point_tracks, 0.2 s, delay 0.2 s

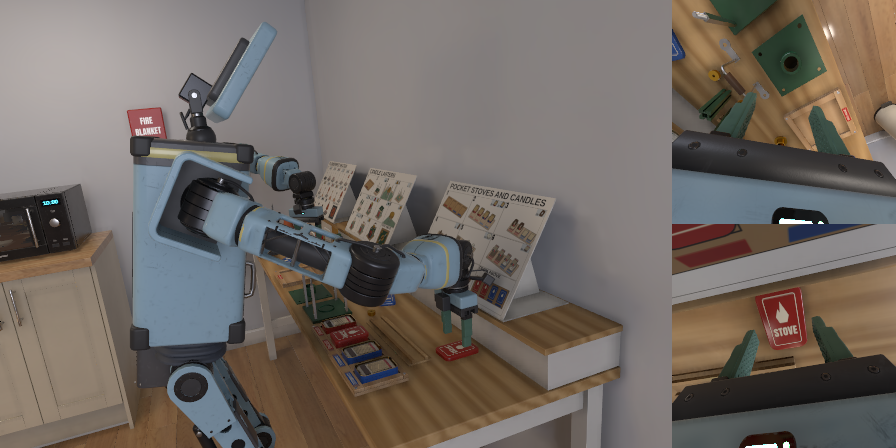R 296 271 1073, 10 97 23, 35 18 -92, 68. L -92 61 1522, 10 97 22, -89 -1 45, 67. Base. Camera 1386, -10 -97 -23
0: (453.7, 287.8, 1.046)
1: (445.3, 326.5, 1.114)
2: (466.9, 341.2, 1.033)
10: (304.4, 206.8, 1.495)
11: (297.9, 240.2, 1.541)
12: (319.6, 240.8, 1.502)
base: (0.000, 0.000, 0.000)

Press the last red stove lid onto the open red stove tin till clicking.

0: (453.6, 297.9, 1.052)
1: (445.7, 335.6, 1.120)
2: (466.2, 351.3, 1.039)
10: (304.4, 206.8, 1.495)
11: (297.8, 240.3, 1.542)
12: (319.6, 240.9, 1.502)
